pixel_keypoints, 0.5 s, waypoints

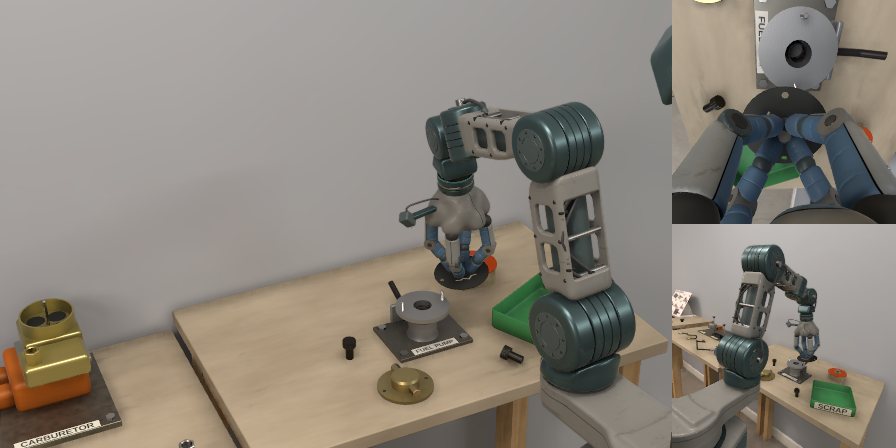R 215 68 1934, 11 81 57, 30 -58 76, 12, tips 0 -14 159, 15 0 158, 0 16 158, -16 0 157. Base. Camera 1142, -4 -88 -48

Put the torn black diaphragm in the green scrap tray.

R698508505709575519710561513t500513494i482500491m500482491r514500492 B500500500
